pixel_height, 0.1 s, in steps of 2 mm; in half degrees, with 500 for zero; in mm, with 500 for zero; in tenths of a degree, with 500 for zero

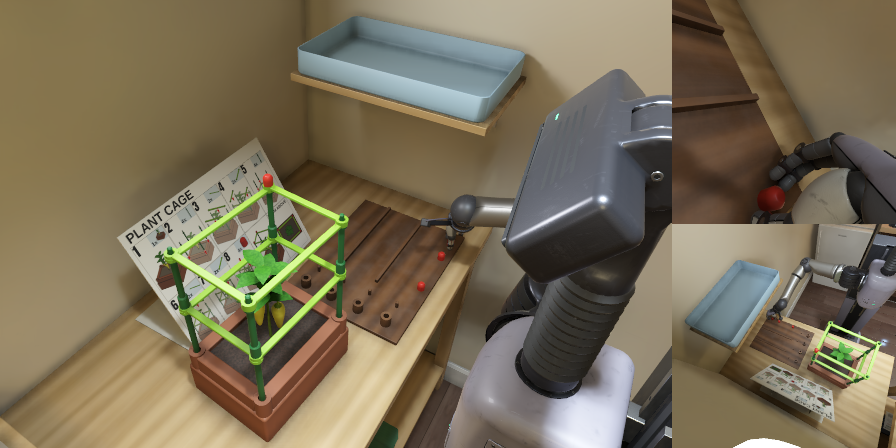R 306 873 963, 0 100 -1, 22 1 98, 28, tips 12 19 104, 20 60 106, 5 60 106, -9 34 56. Base. Camera 1657, 1 65 76, 100 -1 0

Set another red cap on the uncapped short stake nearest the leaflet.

R449240392500500500489t500505500i500495500m500495500r500500500
